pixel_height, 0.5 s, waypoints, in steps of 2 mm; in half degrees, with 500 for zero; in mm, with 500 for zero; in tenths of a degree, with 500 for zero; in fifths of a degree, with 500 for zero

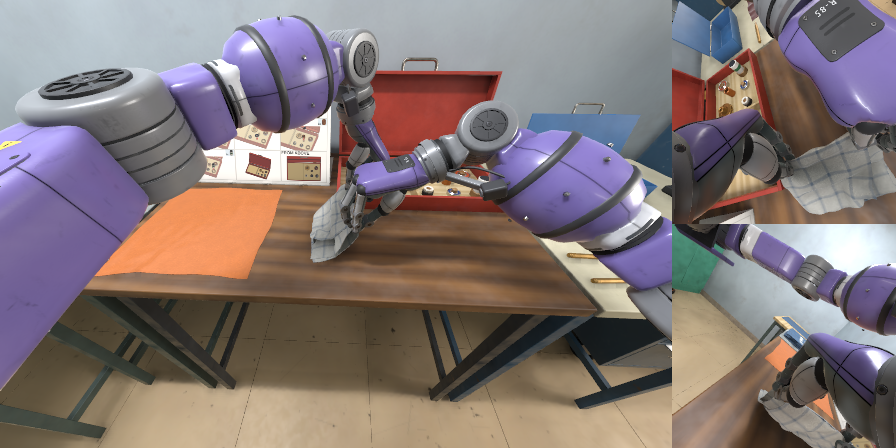R 35 256 290, -38 93 2, -92 -37 -14, 0, tips 15 39 124, 23 45 124, 7 51 125, -10 43 56. L 38 256 415, -39 92 1, -90 -39 -19, 0, tips 14 -39 124, 24 -52 126, 6 -54 125, -10 -43 56. Base. Head 3 41. Camera 1154, 0 66 75, 100 0 0

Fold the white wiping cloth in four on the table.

R394246422500500497500t502518493i498494497m499492496r500500500 L385206422500501496500t503481493i497510496m499508496r500500500 B500500500
